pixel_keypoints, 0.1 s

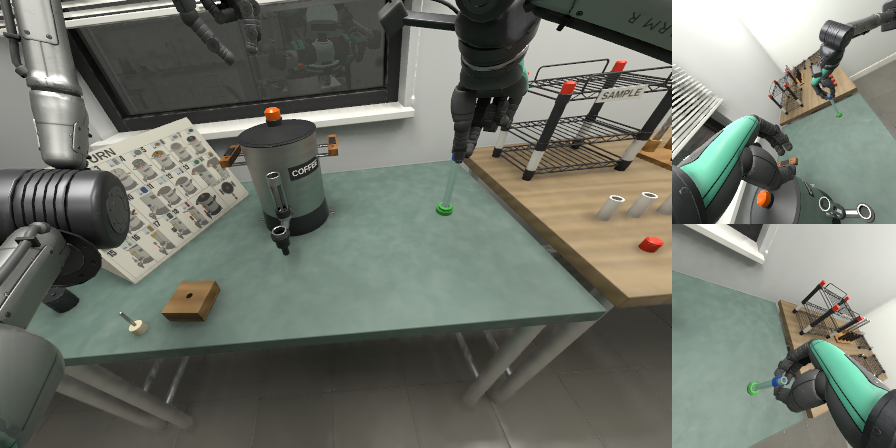R 195 -115 373, 9 78 62, 56 -56 61, 8, tips 14 34 124, 24 59 125, 6 56 125, -10 43 56, -22 42 51. L -138 -249 339, 33 67 66, -88 47 -4, 20, tips 15 -30 124, 24 -64 126, 7 -64 125, -10 -40 66, -21 -39 59. Base. Head 20 24. Camera 1181, -9 -77 -63

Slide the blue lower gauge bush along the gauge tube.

R646250499622392506625385493t503513496i497487495m500498499r500500500l500500500 L336096499388247499415226500t500500500i501500500m500499500r500500500l500500499 B504500489
